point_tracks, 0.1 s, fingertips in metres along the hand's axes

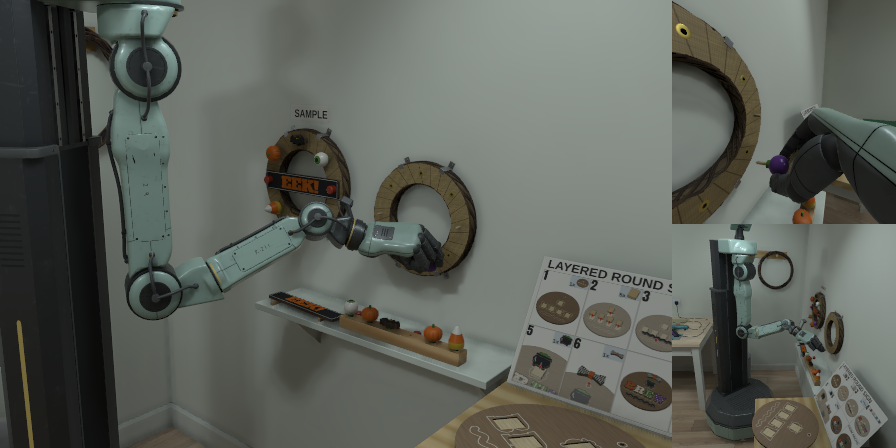R 197 85 1360, 61 60 52, 76 -27 -59, 15, tips 20 32 148, 21 78 150, 8 54 75, -14 51 67. Camera 566, 1 -98 -22
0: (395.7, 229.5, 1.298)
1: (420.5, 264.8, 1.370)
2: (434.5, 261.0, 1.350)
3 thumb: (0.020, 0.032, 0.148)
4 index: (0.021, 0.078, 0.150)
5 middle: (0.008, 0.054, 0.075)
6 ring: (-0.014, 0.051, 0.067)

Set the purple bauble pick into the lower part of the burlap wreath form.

0: (395.4, 230.3, 1.297)
1: (425.6, 260.3, 1.368)
2: (433.4, 258.7, 1.355)
3 thumb: (0.021, 0.041, 0.146)
4 index: (0.022, 0.069, 0.148)
6 ring: (-0.014, 0.051, 0.068)
